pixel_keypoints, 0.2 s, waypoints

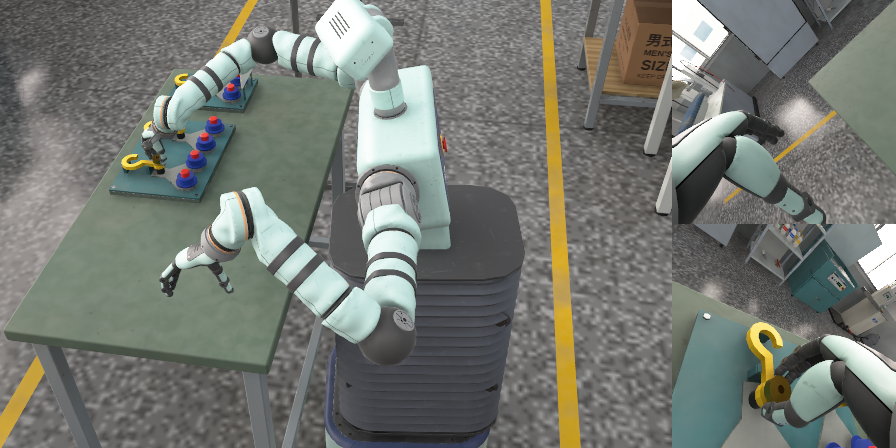R -457 -167 1952, 2 75 66, -69 -47 55, 30, tips 10 18 104, 18 61 105, 3 60 105. L -231 108 1297, 2 75 66, 100 1 -5, 81, tips 13 10 103, 18 -89 104, 3 -89 105. Base. Camera 2022, -2 -75 -66

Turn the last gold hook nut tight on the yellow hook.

R314342500332404503313397498t502499500i500501500m500501500 L353515500393593500335592500 B500500500
